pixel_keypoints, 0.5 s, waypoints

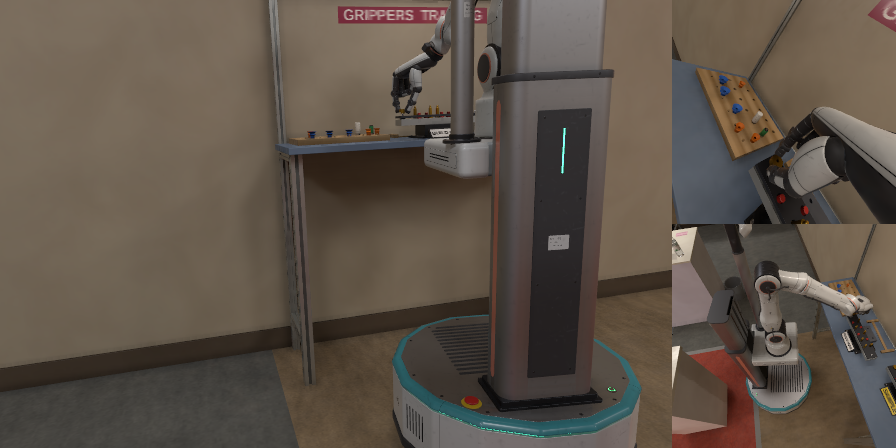R 246 -416 1729, -5 94 35, -74 -27 62, 4, tips 32 48 176, 31 90 181, 7 57 91, -14 53 84, -30 53 77. Base. Camera 934, -5 -98 -21

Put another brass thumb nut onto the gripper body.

R571274500569327502566327499t501508498i499493498m500500500r500500500l501500500 B500500500
